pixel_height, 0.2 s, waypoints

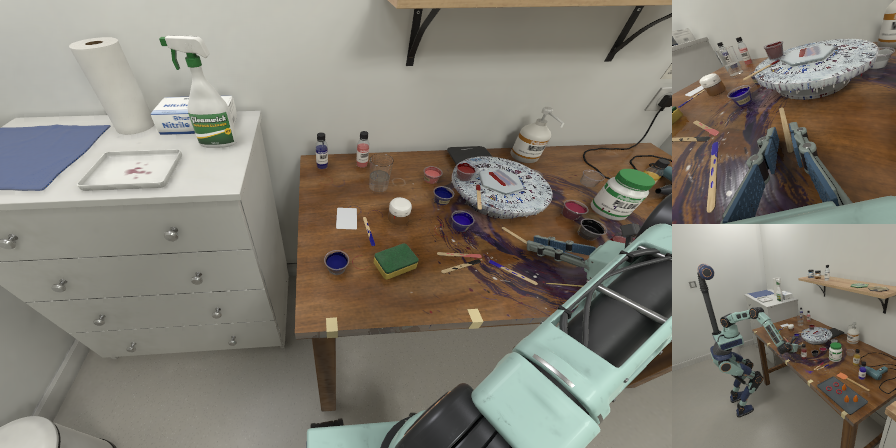R 535 590 516, -51 43 75, 83 -1 56, 21. Base. Head -4 45. Camera 612, 0 71 71, 100 0 0

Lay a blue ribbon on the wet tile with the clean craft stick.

R538244020500500500500 B500500500
